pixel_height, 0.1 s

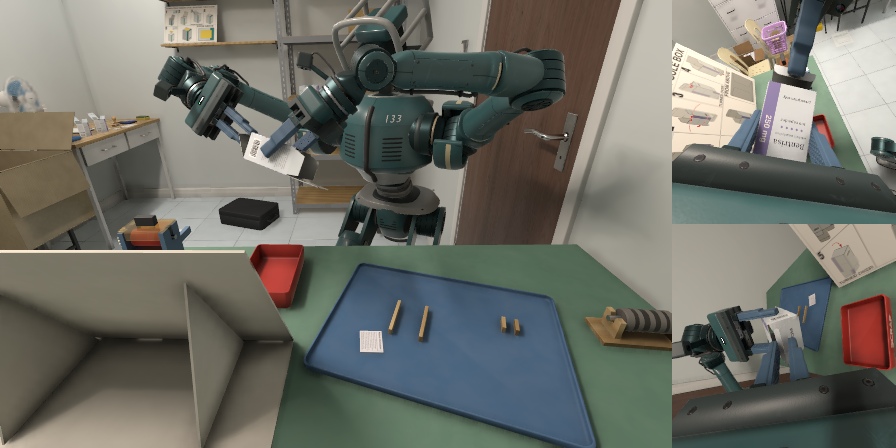R -168 124 630, 71 47 -52, -62 77 -14, 13. L -104 147 592, -77 63 0, 35 42 84, 59. Base. Camera 424, -1 44 90, 100 3 0

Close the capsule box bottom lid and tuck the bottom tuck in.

R250135301503503508499 L279152277500500500494 B500500500
